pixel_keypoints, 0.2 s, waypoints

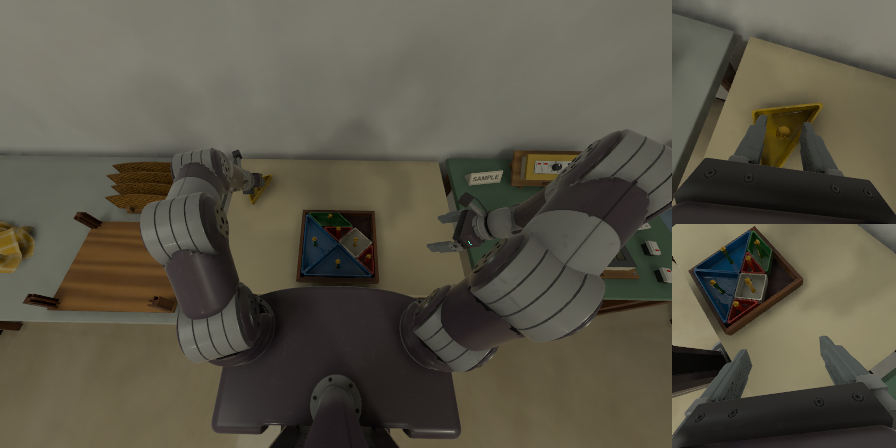R 300 27 735, -51 16 85, 47 -77 43, 94. L -313 -161 978, -4 -11 99, 100 -6 3, 46. Base. Camera 830, 0 -48 -88

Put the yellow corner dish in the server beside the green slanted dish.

R641503500 L409434500423436500416437501 B500500500
